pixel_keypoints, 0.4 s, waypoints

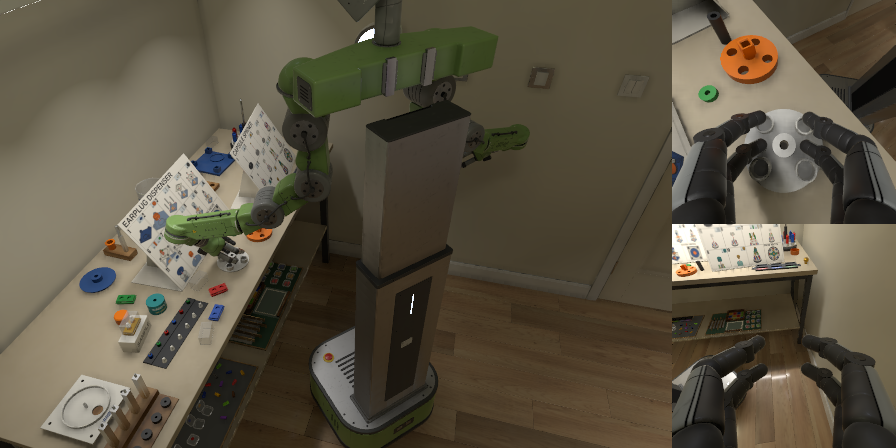R 475 -266 1851, -78 22 59, 37 -60 71, 40, tips 18 -28 147, 18 28 146, -18 28 146, -18 -28 147. L -360 96 1619, 49 31 81, 65 48 -58, 40, tips 18 28 146, 18 -28 147, -18 -28 146, -18 28 146. Base. Camera 1150, -1 -77 -64

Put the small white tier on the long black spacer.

R645386500615407498617393502t500501500i500500500m500500500r500500499 L373525500401545502394534498t500495500i500505500m500505500r500496500 B500500500
